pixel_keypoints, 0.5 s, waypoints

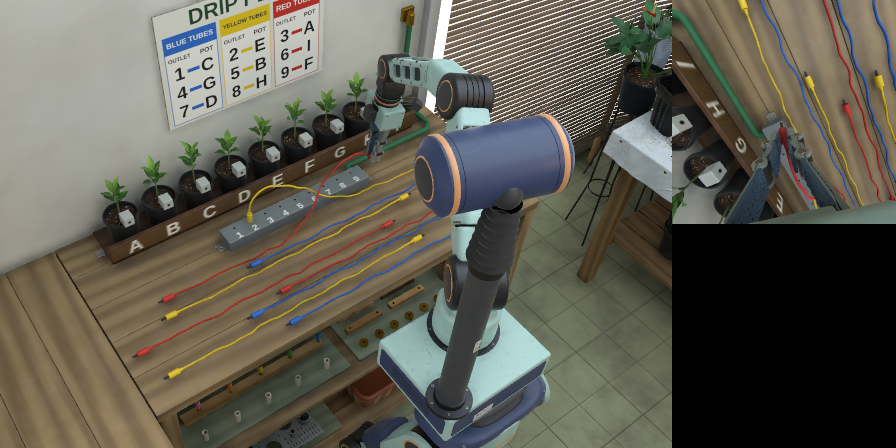R 99 -189 2023, -14 64 75, 40 73 -55, 12. Base. Camera 1486, 4 -68 -73

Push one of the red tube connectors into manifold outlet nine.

R551342518527388505529396508 B500500500
